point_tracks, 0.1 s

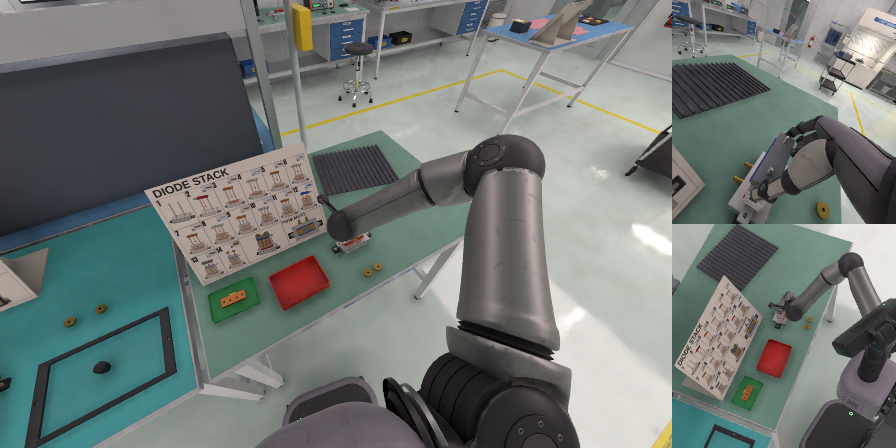R 53 -7 713, -23 22 95, 87 -39 30, 52, tips 13 -5 104, 12 82 105, 6 37 63, -9 34 55. Base. Head -18 52. Camera 672, 0 -61 -79
0: (367.1, 209.8, 0.599)
1: (342.5, 225.5, 0.703)
2: (362.8, 216.1, 0.724)
3: (0.013, -0.005, 0.104)
4: (0.012, 0.082, 0.105)
5: (0.006, 0.037, 0.063)
6: (-0.009, 0.034, 0.055)
base: (0.000, 0.000, 0.000)
head: (-0.315, 0.908)

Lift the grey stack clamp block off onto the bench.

0: (367.1, 209.8, 0.599)
1: (345.0, 224.3, 0.705)
2: (360.4, 217.2, 0.721)
3: (0.013, 0.017, 0.106)
4: (0.013, 0.062, 0.107)
5: (0.006, 0.037, 0.060)
6: (-0.009, 0.034, 0.053)
head: (-0.314, 0.905)
